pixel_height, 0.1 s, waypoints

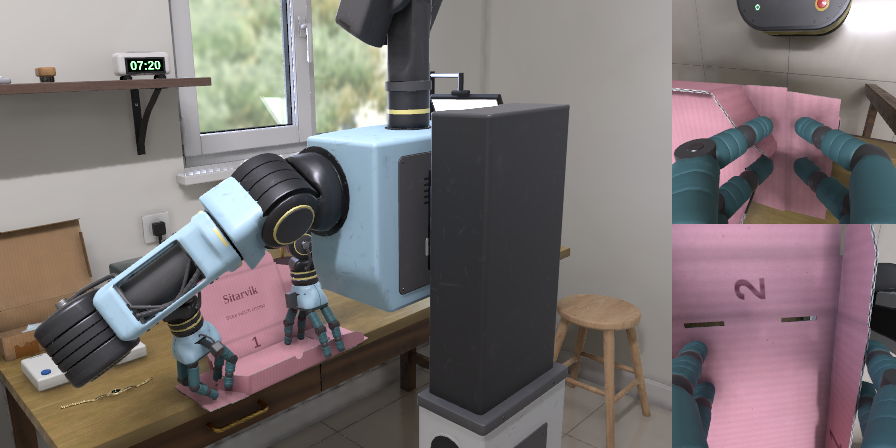R -66 562 1194, 8 99 -9, 67 -12 -73, 112, tips 19 -66 131, 19 66 131, -19 66 131, -19 -66 131. L -244 557 1018, 23 95 21, -69 31 -66, 16, tips 18 16 131, 19 -16 131, -19 -16 131, -19 16 131. Base. Camera 584, -1 25 97, 100 3 0

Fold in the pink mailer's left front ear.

R313345013496499496499t499501500i500500500m500498501r500499500 L223376027500500500501i500500500m500501500r500500500 B500500500
